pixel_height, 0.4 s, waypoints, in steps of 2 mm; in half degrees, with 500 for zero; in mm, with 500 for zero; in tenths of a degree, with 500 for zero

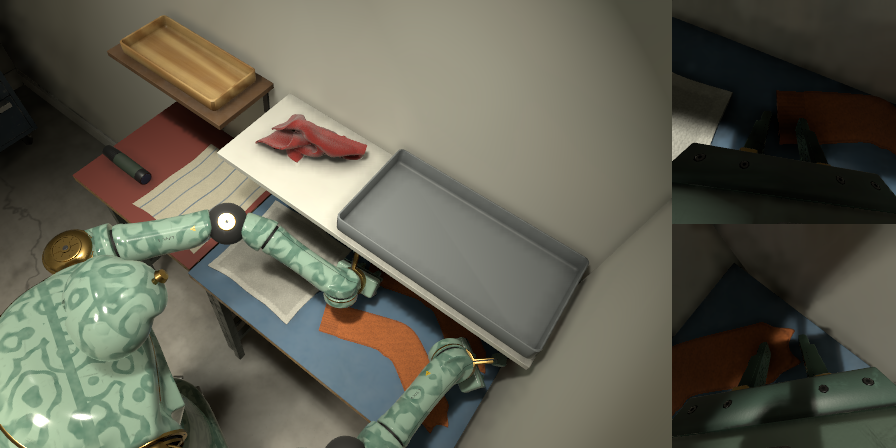R 394 1163 343, 52 83 19, 25 7 -97, 40. L 149 1160 594, 41 71 57, 84 -6 -53, 36. Base. Camera 1960, 4 84 54, 100 -5 0

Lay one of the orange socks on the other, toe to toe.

R474366397 L369269398 B500500500
